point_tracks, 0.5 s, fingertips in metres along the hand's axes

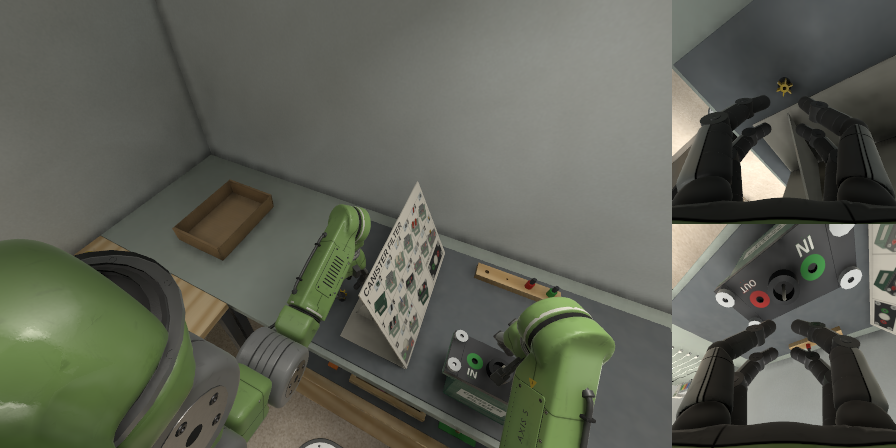R 365 250 573, 34 44 83, -53 -64 56, 16, tips 19 -16 146, 18 16 146, -18 15 146, -18 -15 147. L 27 169 824, 0 67 74, 84 -40 36, 30, tips 19 23 147, 18 -23 147, -18 -23 147, -18 23 147. Base. Camera 1635, 0 -67 -74
0: (537.2, 346.1, 0.474)
1: (531.8, 360.6, 0.563)
2: (515.3, 344.2, 0.584)
3 thumb: (0.019, -0.016, 0.146)
4 index: (0.018, 0.016, 0.146)
5 middle: (-0.018, 0.015, 0.146)
6 ring: (-0.018, -0.015, 0.147)
10: (346.1, 258.7, 0.735)
11: (352.2, 279.6, 0.833)
12: (337.2, 288.1, 0.815)
13 thumb: (0.019, 0.023, 0.147)
14 index: (0.018, -0.023, 0.147)
15 middle: (-0.018, -0.023, 0.147)
16 ring: (-0.018, 0.023, 0.147)
base: (0.000, 0.000, 0.000)

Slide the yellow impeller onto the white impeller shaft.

0: (537.1, 346.0, 0.474)
1: (531.7, 360.6, 0.563)
2: (515.2, 344.1, 0.584)
3 thumb: (0.019, -0.016, 0.147)
5 middle: (-0.018, 0.015, 0.147)
6 ring: (-0.018, -0.015, 0.146)
10: (344.8, 260.9, 0.751)
11: (351.1, 281.1, 0.849)
12: (336.3, 289.6, 0.831)
15 middle: (-0.018, -0.024, 0.147)
